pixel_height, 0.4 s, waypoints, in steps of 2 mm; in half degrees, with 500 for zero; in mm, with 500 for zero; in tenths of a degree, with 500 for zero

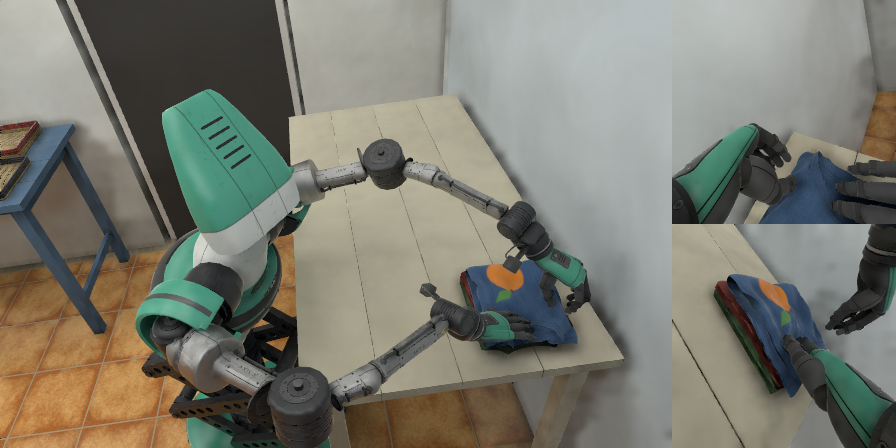R 234 932 636, 6 100 -3, 87 -4 49, 30, tips 56 104 74, 27 143 96, 4 154 102, -17 145 97, -40 123 85. L 394 853 678, 8 100 -4, -86 9 50, 19, tips 15 -30 124, 21 -63 125, 4 -64 125, -12 -60 121, -28 -63 109. Base. Camera 1751, -7 65 76, 99 11 0

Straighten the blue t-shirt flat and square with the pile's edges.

R486347409500500500501t500500500i500500500m500500499r500500500l500500500 L549280465492525491508t500504500i500495500m500496500r500491501l501494500 B500500500
